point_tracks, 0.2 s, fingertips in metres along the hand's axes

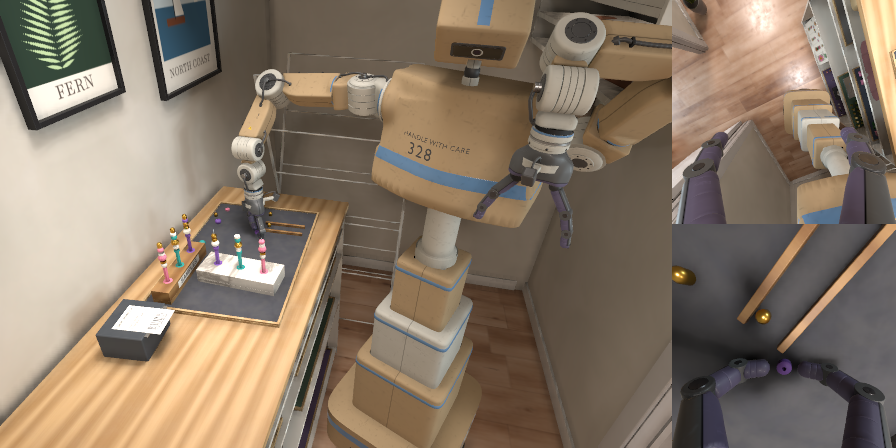R -267 33 1404, -3 84 54, 48 49 -73, 28, tips 0 -23 129, 0 22 130. L 326 3 731, -4 84 54, -82 -34 46, 126, tips 0 75 146, 0 -74 147. Base. Camera 806, 4 -84 -54
0: (253.5, 202.1, 1.339)
1: (253.7, 229.2, 1.422)
2: (258.6, 236.5, 1.387)
3 thumb: (0.000, -0.023, 0.129)
4 index: (0.000, 0.022, 0.130)
10: (540.8, 162.1, 0.666)
11: (479.3, 211.3, 0.765)
12: (564.7, 239.3, 0.697)
13 thumb: (0.000, 0.075, 0.146)
14 index: (0.000, -0.074, 0.147)
base: (0.000, 0.000, 0.000)

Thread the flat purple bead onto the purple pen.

0: (253.5, 202.4, 1.340)
1: (254.1, 230.2, 1.419)
2: (258.1, 236.1, 1.391)
3 thumb: (0.000, -0.018, 0.130)
4 index: (0.000, 0.018, 0.131)
10: (540.9, 162.1, 0.665)
11: (479.4, 211.2, 0.765)
12: (564.8, 239.3, 0.697)
